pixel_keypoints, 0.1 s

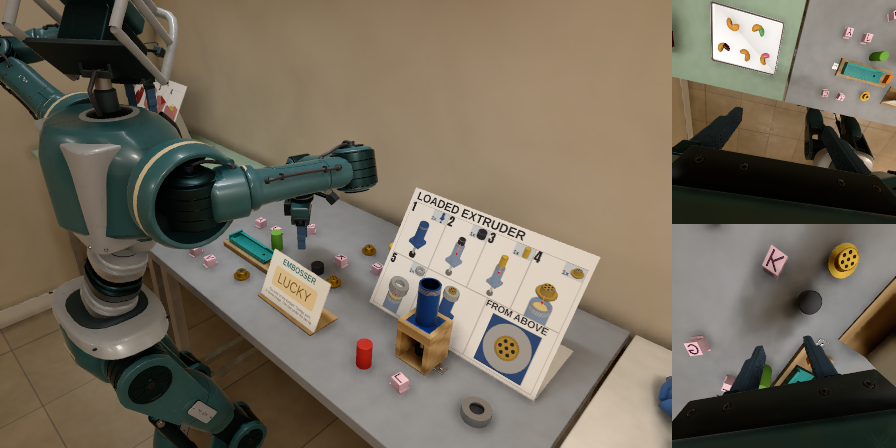R -91 40 1301, -1 88 48, -1 48 -88, 53. L -522 -314 1296, -1 87 49, 71 35 -61, 110. Base. Camera 1546, 1 -87 -49

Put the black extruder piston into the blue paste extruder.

R472472487 L299256500319333500297318500 B500500500
